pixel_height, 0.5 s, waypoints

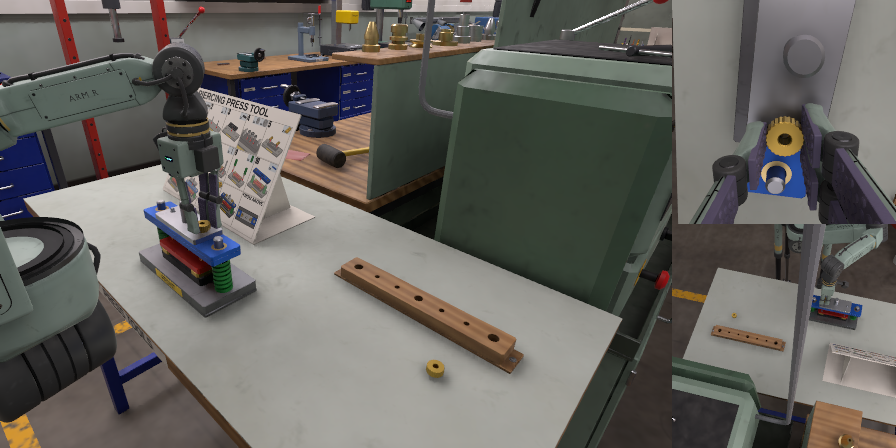R -226 339 644, 0 100 0, 58 0 82, 23. Base. Camera 485, 1 47 88, 100 -2 0

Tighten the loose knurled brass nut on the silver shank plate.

R201218146501626499477 B500500500
